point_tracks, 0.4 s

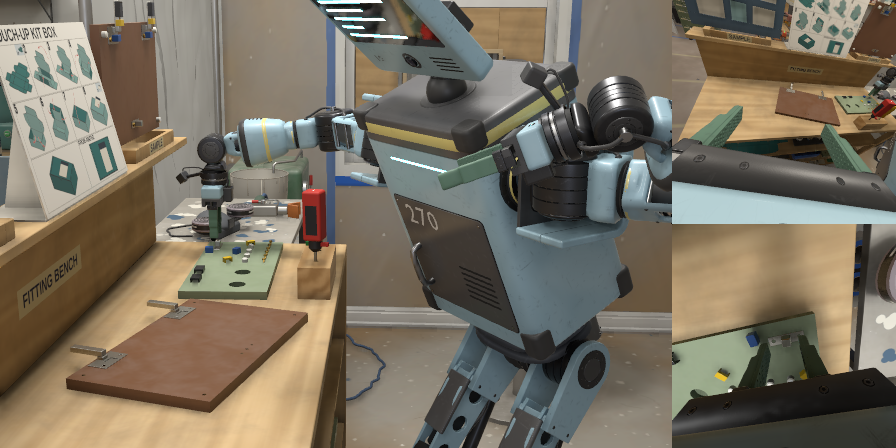R -302 17 2153, 0 97 24, 3 -24 97, 40. L 159 -68 1109, -87 31 39, 33 -22 92, 110. Base. Camera 600, 0 -97 -24
0: (213.2, 182.7, 2.124)
1: (212.7, 232.7, 2.123)
2: (216.6, 226.9, 2.182)
10: (547.8, 138.4, 1.063)
11: (467.5, 162.4, 1.169)
12: (447.7, 179.2, 1.049)
base: (0.000, 0.000, 0.000)

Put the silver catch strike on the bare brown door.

0: (213.3, 182.7, 2.126)
1: (212.9, 232.7, 2.125)
2: (216.7, 226.9, 2.183)
10: (547.8, 138.4, 1.063)
11: (467.5, 162.5, 1.169)
12: (447.6, 179.3, 1.049)
